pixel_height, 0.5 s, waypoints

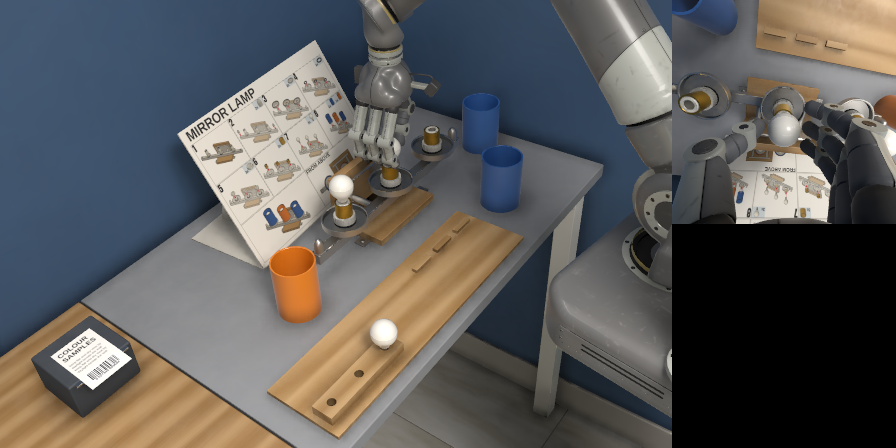R 31 777 1210, -1 100 -3, -54 -3 -84, 50, tips 0 -38 176, 30 35 178, 0 36 178, -30 36 178. Base. Camera 948, -6 62 78, 100 9 0

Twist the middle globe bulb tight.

R388144171500506500475t500510498i500493500m500493499r500494500 B500500500
